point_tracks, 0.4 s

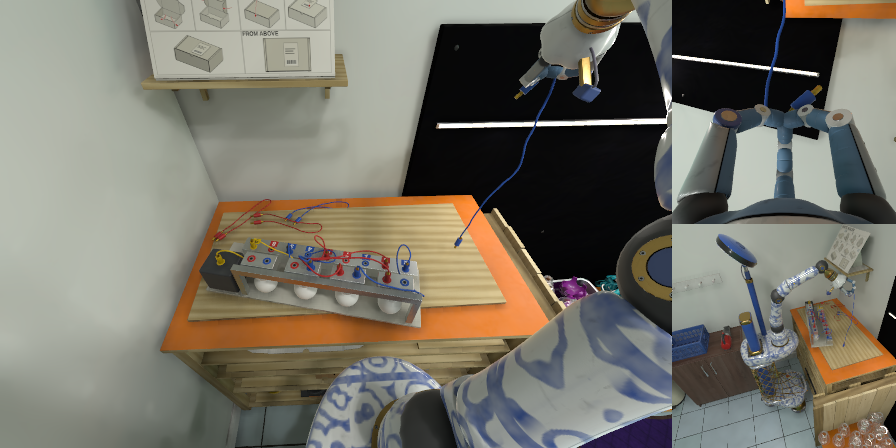R 380 -276 489, 29 -2 96, -86 -44 25, 0, tips 0 -6 134, 5 4 133, -7 5 135. Base. Head -3 46. Camera 1597, 0 -70 -72
0: (582.9, 26.5, 0.374)
1: (549.3, 73.2, 0.487)
2: (537.7, 69.9, 0.492)
3: (0.000, -0.006, 0.134)
4: (0.005, 0.004, 0.133)
5: (-0.007, 0.005, 0.135)
base: (0.000, 0.000, 0.000)
head: (-0.052, 0.799)

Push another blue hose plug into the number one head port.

0: (557.6, 34.3, 0.439)
1: (534.8, 68.4, 0.550)
2: (524.2, 66.1, 0.555)
3: (0.000, 0.002, 0.127)
4: (-0.004, -0.002, 0.126)
5: (0.005, -0.003, 0.125)
head: (-0.052, 0.801)
